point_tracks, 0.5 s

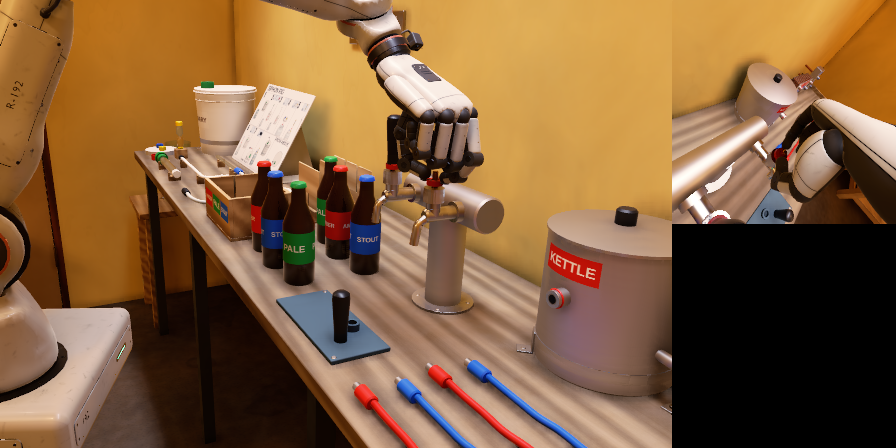R 151 -61 915, -1 95 32, 72 23 -66, 7, tips 24 44 155, 26 82 156, 9 63 95, -15 59 85, -31 58 77. Base. Camera 467, 1 -95 -31
0: (439.1, 103.5, 0.876)
1: (426.9, 181.6, 0.924)
2: (441.8, 184.9, 0.906)
3: (0.024, 0.044, 0.155)
4: (0.026, 0.082, 0.156)
5: (0.009, 0.063, 0.095)
6: (-0.015, 0.059, 0.085)
7: (-0.031, 0.058, 0.077)
base: (0.000, 0.000, 0.000)

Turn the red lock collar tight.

0: (437.9, 104.7, 0.880)
1: (431.1, 182.7, 0.926)
2: (433.6, 186.0, 0.907)
3: (0.025, 0.049, 0.153)
4: (0.026, 0.079, 0.155)
5: (0.009, 0.062, 0.095)
6: (-0.015, 0.060, 0.084)
7: (-0.030, 0.058, 0.076)
